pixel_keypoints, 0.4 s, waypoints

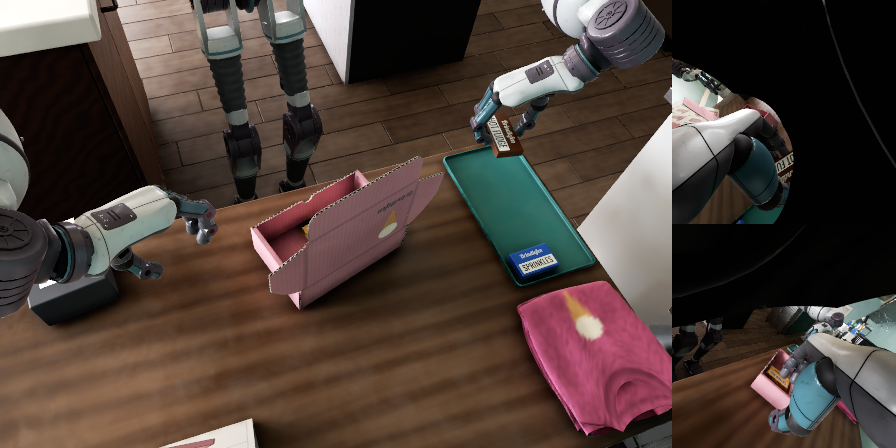R -225 34 719, 17 41 90, 69 -70 19, 56, tips 21 20 153, 30 96 155, 6 96 155. L 311 -178 964, -4 55 84, 99 -8 10, 45, tips 21 -24 153, 30 -90 155, 5 -90 154. Base. Camera 835, 4 -55 -84

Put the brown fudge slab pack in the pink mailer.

R293480500319562501358508500t500500500i500500499m500500500 L617296465611363475591380463t501489498i500508499m500504499 B500500500
